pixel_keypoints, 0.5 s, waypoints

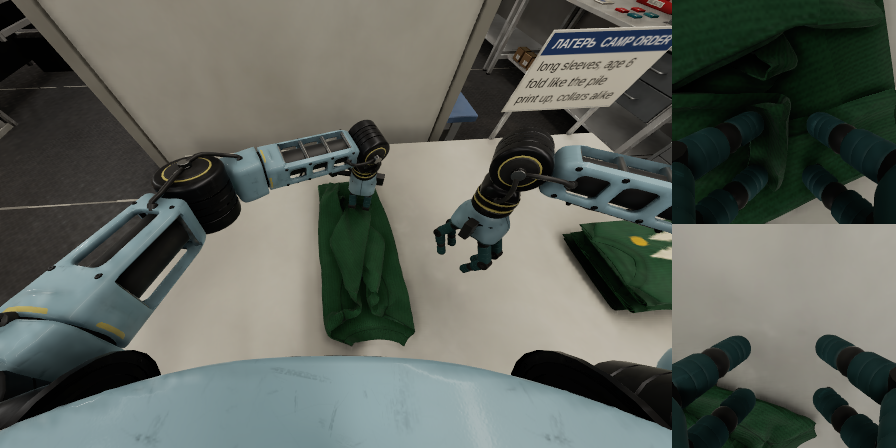R 257 61 468, 2 68 74, 59 59 -55, 37, tips 19 -27 131, 19 26 132, -19 26 131, -19 -26 131. L 72 -74 644, 5 37 93, 21 -91 36, 24, tips 18 21 131, 19 -19 131, -19 -18 130, -19 20 131. Base. Head 0 57. Camera 528, 0 -54 -84

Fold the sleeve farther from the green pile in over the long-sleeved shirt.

R648481500608528504634558496t500500500i500500500m500500500r500500500 L528418498526442501523467496t500505500i500495500m500483501r500505500 B500500500
